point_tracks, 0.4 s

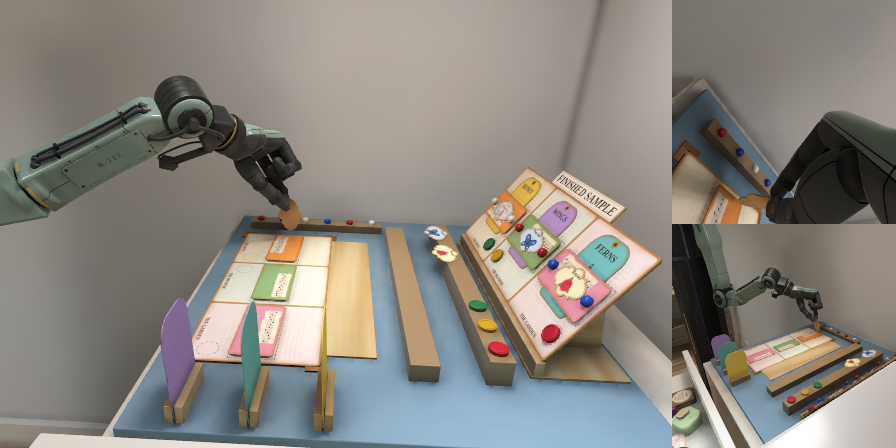R -95 -50 848, 50 77 39, 20 -54 82, 0, tips 20 40 148, 23 57 149, 8 53 82, -13 50 73. Camera 378, 4 -93 -37
0: (247.5, 142.5, 0.801)
1: (282.9, 199.0, 0.839)
2: (285.9, 193.8, 0.856)
3: (0.020, 0.040, 0.148)
4: (0.023, 0.057, 0.149)
5: (0.008, 0.053, 0.082)
6: (-0.013, 0.050, 0.073)

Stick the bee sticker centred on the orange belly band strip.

0: (251.0, 143.2, 0.823)
1: (282.8, 201.3, 0.842)
2: (285.9, 198.0, 0.860)
3: (0.020, 0.042, 0.148)
4: (0.024, 0.055, 0.148)
5: (0.008, 0.053, 0.081)
6: (-0.013, 0.050, 0.072)
